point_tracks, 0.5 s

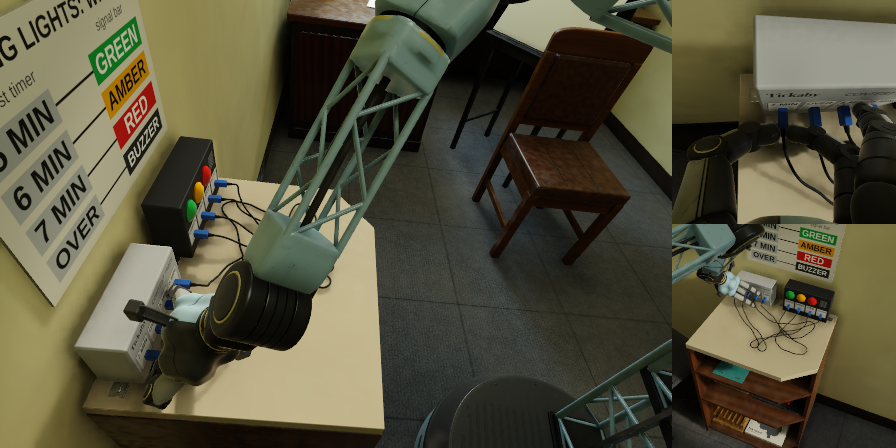R -261 202 583, -66 41 63, 15 -75 64, 5, tips 0 -16 158, 30 97 175, 0 12 161, -30 97 175. Camera 628, 11 -69 -71
0: (197.9, 337.7, 0.507)
1: (160.7, 363.2, 0.575)
2: (167.9, 346.9, 0.591)
3: (0.000, -0.016, 0.158)
4: (0.030, 0.097, 0.175)
5: (0.000, 0.012, 0.161)
6: (-0.030, 0.097, 0.175)

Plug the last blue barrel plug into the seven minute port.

0: (197.5, 337.7, 0.508)
1: (159.0, 367.0, 0.572)
2: (169.3, 343.5, 0.596)
3: (0.000, -0.021, 0.158)
4: (0.030, 0.125, 0.157)
5: (0.000, 0.019, 0.161)
6: (-0.030, 0.132, 0.149)
